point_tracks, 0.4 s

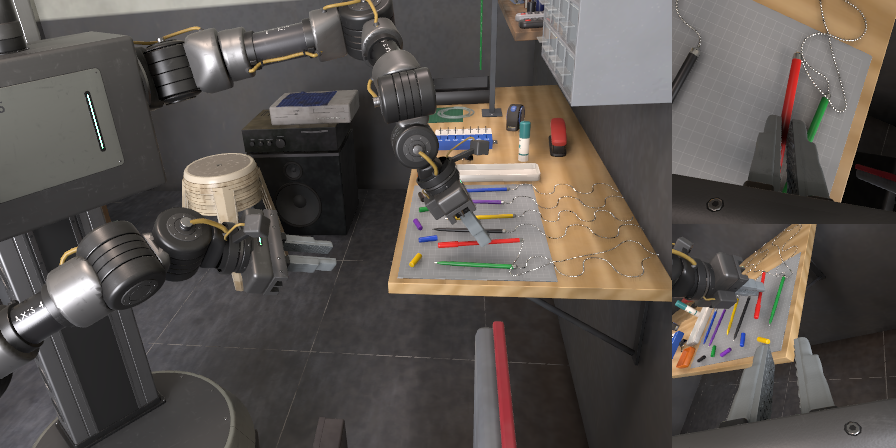R -17 45 831, 89 9 45, 20 81 -55, 18. L 253 22 1003, 60 74 30, -4 40 -92, 7. Camera 531, -9 -89 -44
0: (243.5, 248.6, 0.777)
1: (321.0, 243.6, 0.842)
2: (325.9, 265.9, 0.821)
10: (442.9, 182.9, 0.967)
11: (482.4, 238.7, 0.990)
12: (479.4, 232.3, 1.015)

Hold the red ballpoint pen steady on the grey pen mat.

0: (244.1, 248.6, 0.777)
1: (321.5, 243.5, 0.842)
2: (326.5, 265.8, 0.821)
10: (450.2, 192.4, 0.994)
11: (487.5, 245.5, 1.023)
12: (485.8, 240.1, 1.040)
